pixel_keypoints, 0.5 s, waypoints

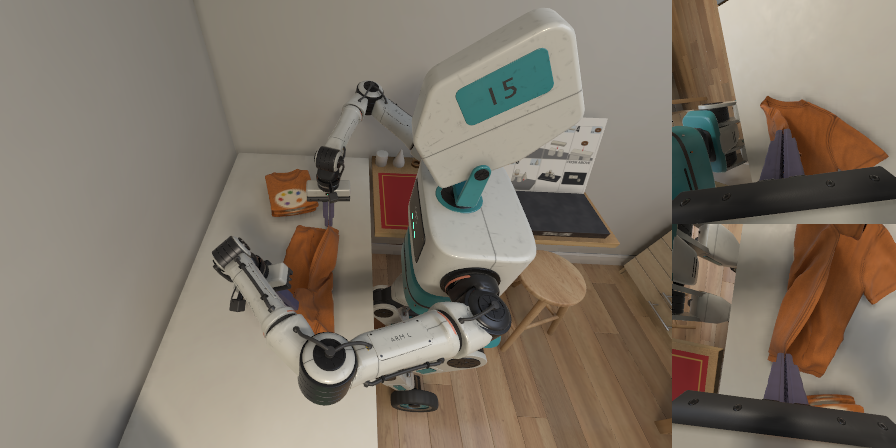R -25 -8 1028, -2 65 76, -100 1 -3, 2. L -115 215 819, 39 59 71, -92 24 30, 2. Base. Camera 1675, 1 -64 -77

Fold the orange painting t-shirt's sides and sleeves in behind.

R484432443484474448479474448 L436564390448603407455602413 B500500500
